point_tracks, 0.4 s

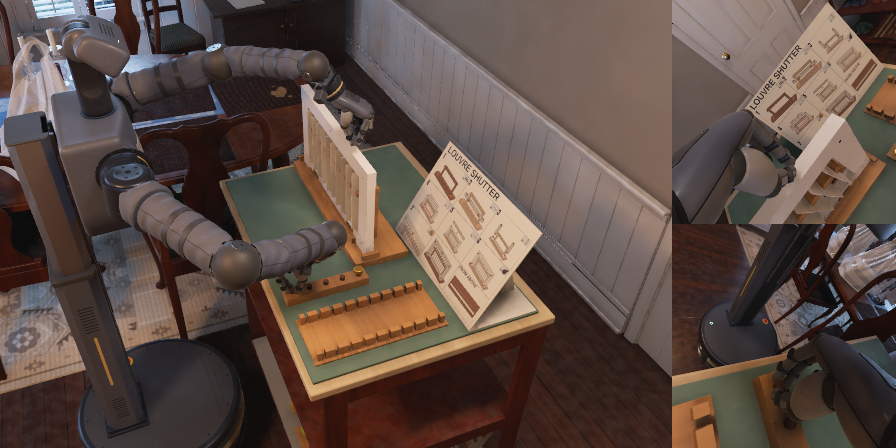R -109 163 1623, 1 78 62, -91 -25 33, 5, tips 15 38 123, 24 58 125, 6 58 124, -10 40 61, -21 40 56. L 54 -208 1615, 1 78 63, -100 0 2, 0, tips 14 -37 124, 19 -48 125, 6 -44 68, -10 -41 61, -21 -40 55. Base. Camera 1191, -1 -78 -63
0: (289.1, 251.9, 1.548)
1: (296.5, 289.1, 1.619)
2: (287.5, 286.3, 1.627)
3: (0.015, 0.038, 0.123)
4: (0.024, 0.058, 0.125)
5: (0.006, 0.058, 0.124)
6: (-0.010, 0.040, 0.061)
7: (-0.021, 0.040, 0.056)
10: (357.0, 97.3, 1.540)
11: (352.5, 140.4, 1.615)
12: (360.5, 140.4, 1.615)
13: (0.014, -0.037, 0.124)
14: (0.019, -0.048, 0.125)
15: (0.006, -0.044, 0.068)
16: (-0.010, -0.041, 0.061)
17: (-0.021, -0.040, 0.055)
base: (0.000, 0.000, 0.000)

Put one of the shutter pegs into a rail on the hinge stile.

0: (288.5, 245.0, 1.535)
1: (295.0, 282.6, 1.606)
2: (287.9, 280.4, 1.612)
3: (0.016, 0.046, 0.120)
4: (0.023, 0.052, 0.123)
5: (0.006, 0.054, 0.122)
6: (-0.010, 0.041, 0.058)
7: (-0.021, 0.040, 0.053)
10: (357.0, 97.4, 1.540)
11: (352.5, 140.4, 1.615)
12: (360.5, 140.4, 1.615)
13: (0.014, -0.040, 0.122)
14: (0.018, -0.050, 0.125)
15: (0.006, -0.043, 0.069)
